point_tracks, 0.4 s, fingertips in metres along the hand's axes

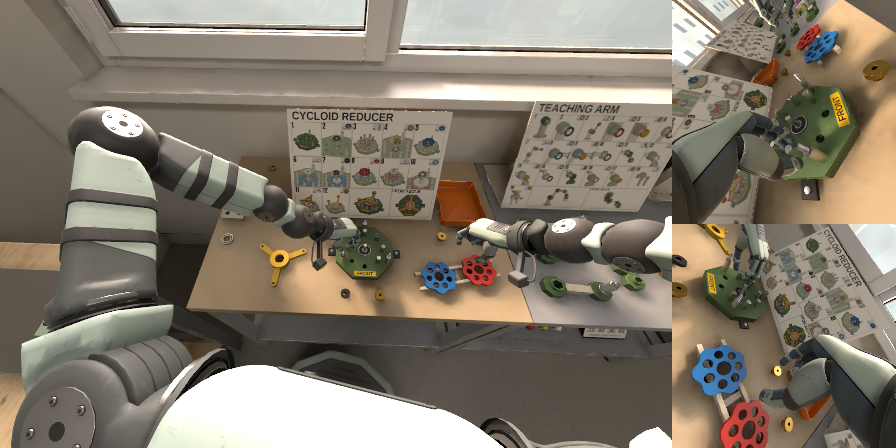R 305 60 579, 0 55 84, -54 -70 46, 26, tips 13 12 105, 12 66 105, 5 36 62, -9 34 56. L 28 58 674, 8 54 84, -88 43 -19, 20, tips 12 -23 105, 20 -55 105, 6 -56 106, -8 -34 54. Base. Head 12 56. Camera 637, 0 -55 -83
0: (495.8, 219.9, 0.479)
1: (475.9, 256.8, 0.569)
2: (460.0, 241.7, 0.590)
3 thumb: (0.013, 0.012, 0.105)
4 index: (0.012, 0.066, 0.105)
5 middle: (0.005, 0.036, 0.062)
6 ring: (-0.009, 0.034, 0.056)
10: (342.9, 219.9, 0.573)
11: (338.8, 248.1, 0.670)
12: (351.8, 241.5, 0.678)
13 thumb: (0.012, -0.023, 0.105)
14 index: (0.020, -0.055, 0.105)
15 middle: (0.006, -0.056, 0.106)
16 ring: (-0.008, -0.034, 0.054)
base: (0.000, 0.000, 0.000)
head: (0.213, 0.981)

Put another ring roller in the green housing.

0: (495.8, 219.9, 0.479)
1: (475.9, 256.9, 0.569)
2: (460.0, 241.7, 0.590)
3 thumb: (0.013, 0.011, 0.105)
10: (334.9, 209.3, 0.557)
11: (331.9, 239.8, 0.654)
12: (345.3, 233.0, 0.661)
14 index: (0.020, -0.056, 0.105)
16 ring: (-0.008, -0.034, 0.055)
